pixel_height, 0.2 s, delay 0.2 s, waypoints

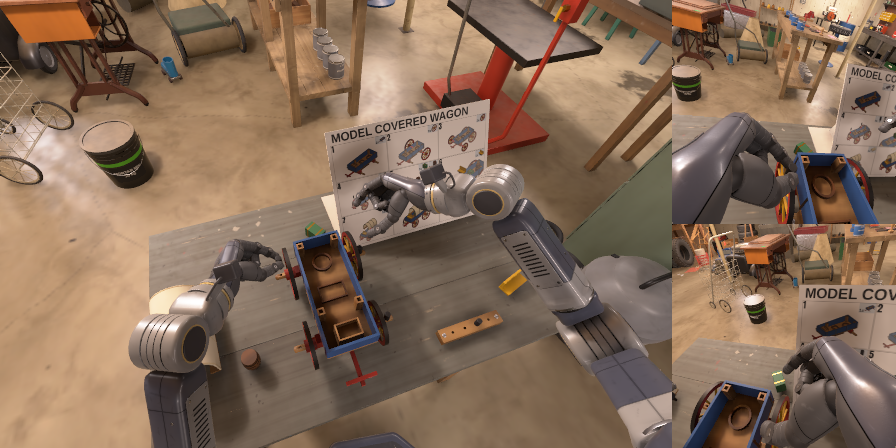R 66 511 387, -64 74 -21, -30 1 95, 41, tips 15 8 124, 15 85 125, 6 44 74, -10 40 66, -22 39 60. L -104 535 300, 66 65 38, 49 1 -87, 0, tips 16 -36 124, 17 -56 125, 6 -45 63, -10 -43 56, -22 -41 51. Base. Camera 731, 1 81 58, 100 -2 0

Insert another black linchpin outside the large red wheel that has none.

R364215220500499500501t500499500i500500500m500500500r500500500l501500499 L273266131500491500500t503477491i503523489m500500500r500501500l500500500 B500500500
